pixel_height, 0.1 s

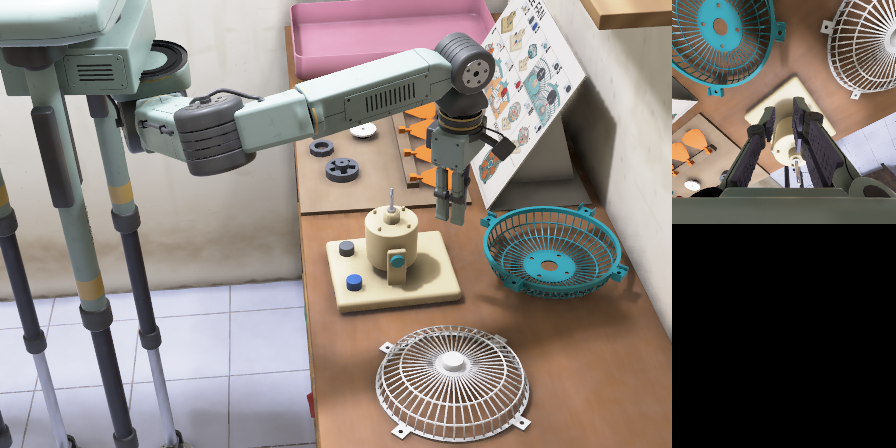R 156 921 1293, -1 100 0, -52 0 -86, 22. Base. Camera 1084, -2 59 81, 100 3 0

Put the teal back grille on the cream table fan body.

R470220130499533499500
